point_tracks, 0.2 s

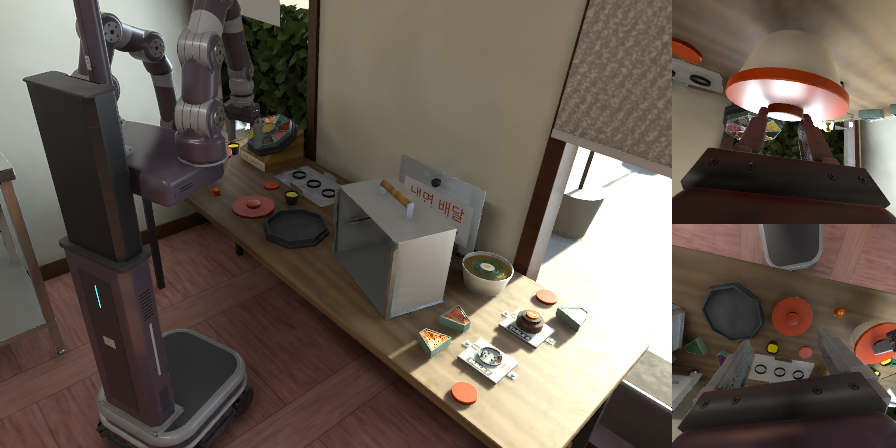R -288 -265 1640, -4 83 56, -89 -28 36, 89. L -471 -287 1945, 35 22 91, -87 -30 40, 44. Base. Camera 946, 5 -85 -53
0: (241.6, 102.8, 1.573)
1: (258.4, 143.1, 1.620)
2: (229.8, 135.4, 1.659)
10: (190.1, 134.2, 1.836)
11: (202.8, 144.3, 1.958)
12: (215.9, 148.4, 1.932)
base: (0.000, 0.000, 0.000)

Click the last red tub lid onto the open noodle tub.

0: (243.0, 117.4, 1.606)
1: (260.3, 155.0, 1.663)
2: (232.0, 147.7, 1.695)
10: (189.9, 130.2, 1.828)
11: (203.8, 140.8, 1.949)
12: (214.9, 144.2, 1.927)
